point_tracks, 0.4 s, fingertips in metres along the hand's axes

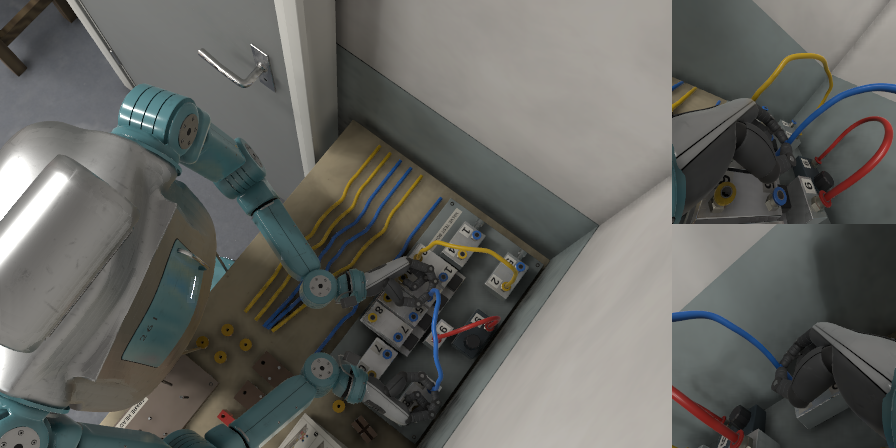R 187 305 1276, 91 -32 27, 38 89 -25, 0, tips 18 39 108, 19 55 110, 7 45 63. L 186 139 1320, 84 53 6, -51 83 -21, 0, tips 18 -39 108, 19 -56 109, 6 -45 63. Base. Camera 1406, -1 -26 -97
0: (377.9, 412.2, 1.244)
1: (433.2, 381.9, 1.279)
2: (437.7, 392.1, 1.274)
3 thumb: (0.018, 0.039, 0.108)
4 index: (0.019, 0.055, 0.110)
5 middle: (0.007, 0.045, 0.063)
10: (379.4, 262.0, 1.313)
11: (429.2, 299.4, 1.318)
12: (434.2, 290.5, 1.322)
13 thumb: (0.018, -0.039, 0.108)
14 index: (0.019, -0.056, 0.109)
15 middle: (0.006, -0.045, 0.063)
base: (0.000, 0.000, 0.000)

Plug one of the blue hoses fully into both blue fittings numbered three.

0: (378.4, 412.3, 1.244)
1: (433.5, 382.1, 1.279)
2: (438.0, 392.3, 1.275)
3 thumb: (0.019, 0.047, 0.101)
4 index: (0.021, 0.048, 0.102)
5 middle: (0.006, 0.044, 0.069)
10: (379.6, 262.0, 1.311)
11: (429.3, 299.5, 1.318)
12: (434.3, 290.6, 1.322)
13 thumb: (0.019, -0.046, 0.101)
14 index: (0.020, -0.049, 0.102)
15 middle: (0.006, -0.044, 0.069)
